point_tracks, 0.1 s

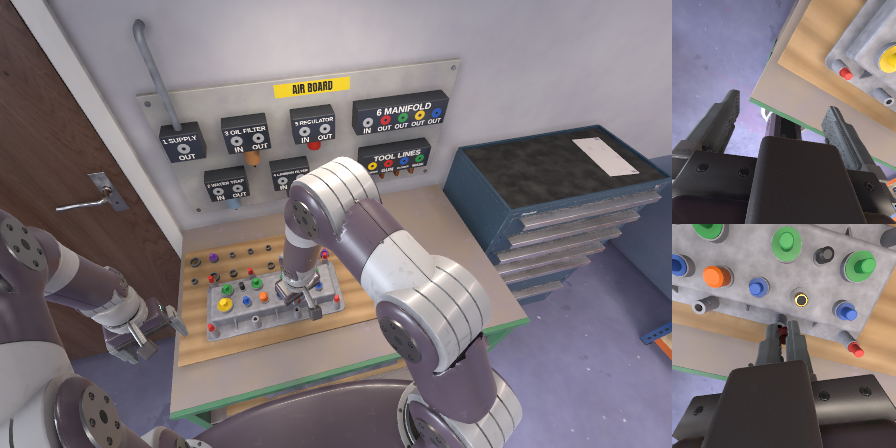R -100 187 818, -12 51 85, 77 -49 41, 10. L -382 254 684, 0 65 76, 83 -42 36, 94. Base. Camera 854, 0 -65 -76
0: (297.0, 278.7, 0.716)
1: (291.0, 299.2, 0.812)
2: (300.8, 292.4, 0.825)
10: (129.9, 317.2, 0.593)
11: (183.7, 326.7, 0.705)
12: (129.1, 356.2, 0.664)
base: (0.000, 0.000, 0.000)

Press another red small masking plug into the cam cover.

0: (295.3, 283.1, 0.719)
1: (291.2, 302.2, 0.816)
2: (297.7, 297.5, 0.825)
10: (130.2, 316.9, 0.594)
11: (183.8, 326.4, 0.706)
12: (129.3, 355.9, 0.664)
